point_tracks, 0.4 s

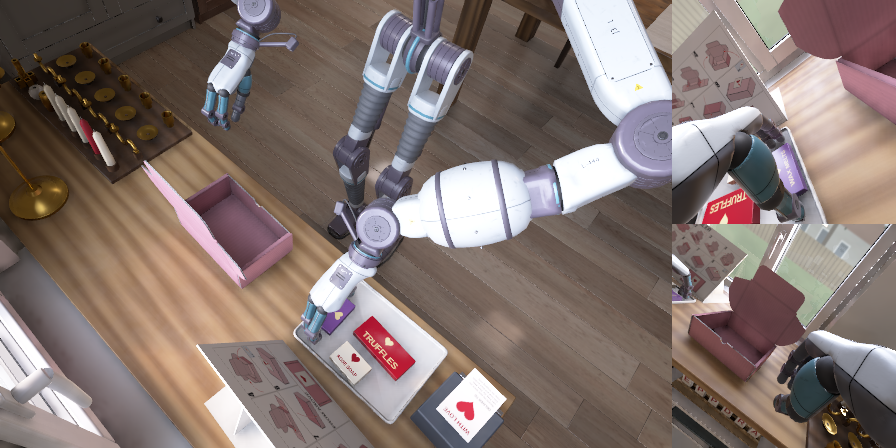R -254 -252 1114, -18 67 72, -54 54 -64, 18, tips 22 39 153, 30 78 154, 6 77 154. L -10 185 999, -1 58 81, 65 -61 45, 103, tips 21 4 153, 30 -120 155, 6 -119 154. Camera 1720, 6 -55 -83
0: (229.4, 72.0, 1.028)
1: (234.2, 114.3, 1.126)
2: (223.0, 120.6, 1.101)
3: (0.022, 0.039, 0.153)
4: (0.030, 0.078, 0.154)
5: (0.006, 0.077, 0.154)
10: (330.5, 282.9, 0.901)
11: (348.4, 290.2, 1.026)
12: (310.8, 330.0, 0.971)
13: (0.021, 0.004, 0.153)
14: (0.030, -0.120, 0.155)
15: (0.006, -0.119, 0.154)

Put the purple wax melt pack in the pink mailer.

0: (229.3, 72.0, 1.027)
1: (234.0, 114.3, 1.125)
2: (222.8, 120.7, 1.101)
3: (0.022, 0.038, 0.153)
5: (0.006, 0.078, 0.154)
10: (330.0, 283.6, 0.902)
11: (348.1, 290.5, 1.026)
12: (311.2, 329.8, 0.974)
13: (0.021, 0.002, 0.153)
14: (0.030, -0.116, 0.155)
15: (0.006, -0.117, 0.155)
